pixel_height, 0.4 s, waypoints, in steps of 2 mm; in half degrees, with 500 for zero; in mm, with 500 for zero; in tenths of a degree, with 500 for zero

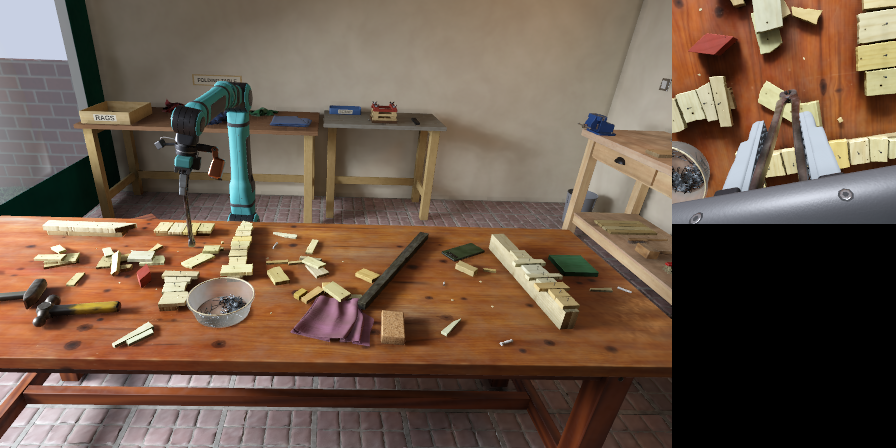R -477 513 1285, -17 98 -2, -13 0 99, 29. Base. Camera 1543, 2 44 90, 100 -4 0

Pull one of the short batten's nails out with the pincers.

R185198495500500500472 B500500500
